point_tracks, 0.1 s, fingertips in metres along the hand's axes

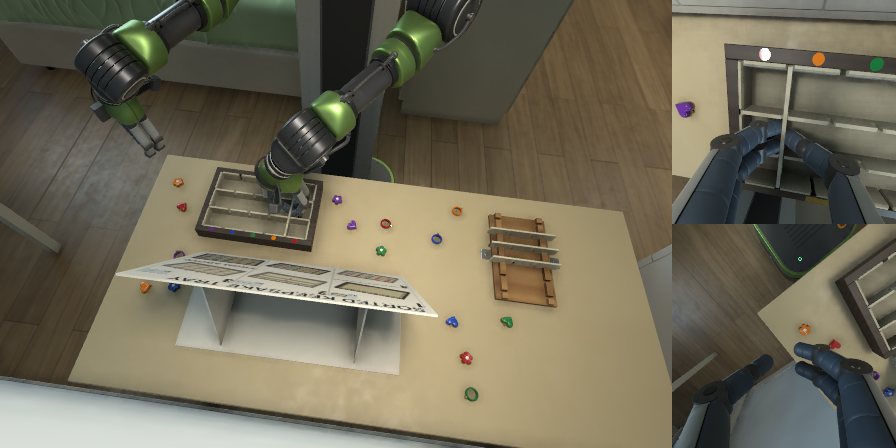R -399 -169 778, -3 47 88, 78 56 -28, 22, tips 0 -20 146, 12 19 146, -12 19 146. L -99 -36 810, 8 49 87, -99 -8 14, 0, tips 0 7 145, 12 -8 147, -12 -8 146. Base. Camera 730, 3 -48 -88
0: (116.7, 98.4, 0.673)
1: (138.3, 137.4, 0.784)
2: (151.1, 147.5, 0.773)
3 thumb: (0.000, -0.020, 0.146)
4 index: (0.012, 0.019, 0.146)
5 middle: (-0.012, 0.019, 0.146)
10: (277.6, 173.4, 0.705)
11: (285.0, 206.2, 0.811)
12: (293.9, 206.9, 0.808)
13 thumb: (0.000, 0.007, 0.145)
14 index: (0.012, -0.008, 0.147)
15 middle: (-0.012, -0.008, 0.146)
base: (0.000, 0.000, 0.000)

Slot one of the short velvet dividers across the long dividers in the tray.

0: (116.6, 98.6, 0.673)
1: (138.2, 137.4, 0.784)
2: (151.0, 147.6, 0.773)
10: (277.3, 173.4, 0.705)
11: (284.6, 206.2, 0.811)
12: (294.0, 206.8, 0.808)
13 thumb: (0.000, 0.009, 0.145)
14 index: (0.012, -0.010, 0.147)
15 middle: (-0.012, -0.010, 0.146)
